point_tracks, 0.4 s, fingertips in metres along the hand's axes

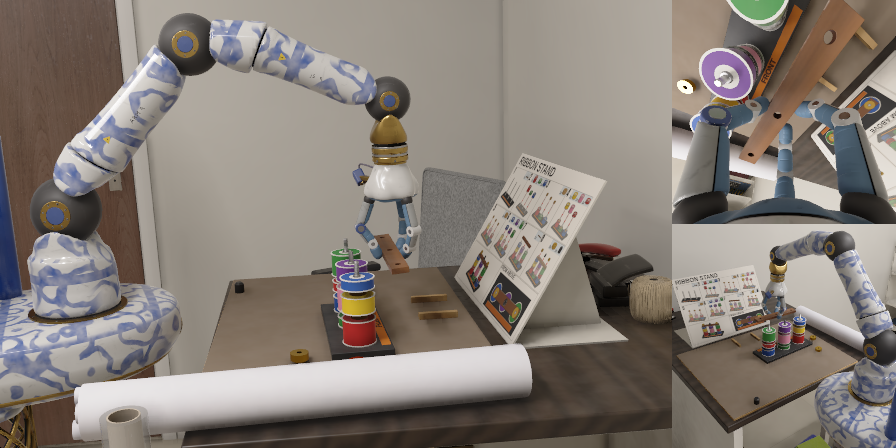R 99 43 1262, 6 97 23, 99 -8 7, 30, tips 0 -27 147, 17 12 145, -17 12 145. Base. Camera 449, -5 -98 -20
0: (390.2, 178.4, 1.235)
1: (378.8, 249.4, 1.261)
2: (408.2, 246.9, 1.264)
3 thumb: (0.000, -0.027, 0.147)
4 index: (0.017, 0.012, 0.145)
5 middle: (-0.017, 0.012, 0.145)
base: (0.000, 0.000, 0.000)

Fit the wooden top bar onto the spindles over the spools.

0: (353.7, 159.7, 1.231)
1: (346.2, 231.2, 1.255)
2: (367.2, 229.8, 1.257)
3 thumb: (0.000, -0.019, 0.144)
4 index: (0.015, 0.008, 0.143)
5 middle: (-0.014, 0.008, 0.143)
